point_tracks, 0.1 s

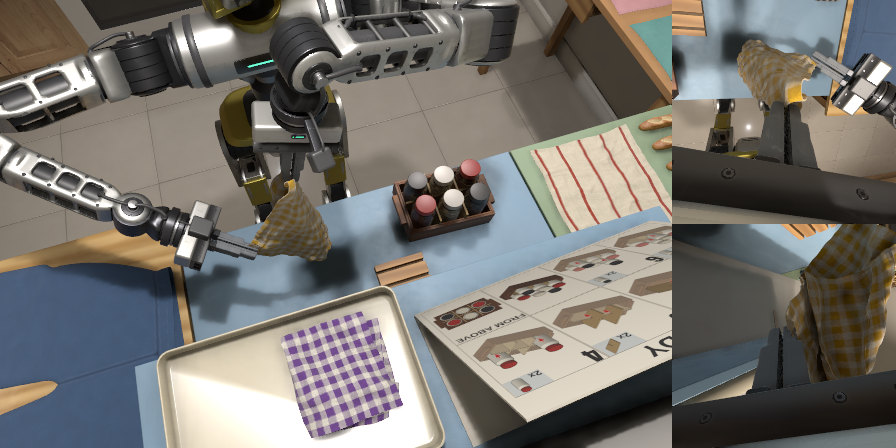R -157 50 804, 91 32 26, 17 -87 47, 2. L -67 -77 650, -16 50 85, -98 3 -20, 3. Base. Camera 1849, -4 -39 -92
0: (183.7, 230.1, 0.773)
1: (247.8, 256.0, 0.798)
2: (250.9, 245.2, 0.809)
10: (296.6, 113.6, 0.548)
11: (281.8, 171.3, 0.648)
12: (297.4, 171.2, 0.653)
base: (0.000, 0.000, 0.000)

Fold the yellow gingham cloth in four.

0: (180.9, 229.2, 0.767)
1: (245.3, 255.1, 0.797)
2: (248.1, 245.4, 0.806)
10: (297.7, 112.6, 0.550)
11: (283.8, 170.5, 0.650)
12: (297.3, 170.9, 0.653)
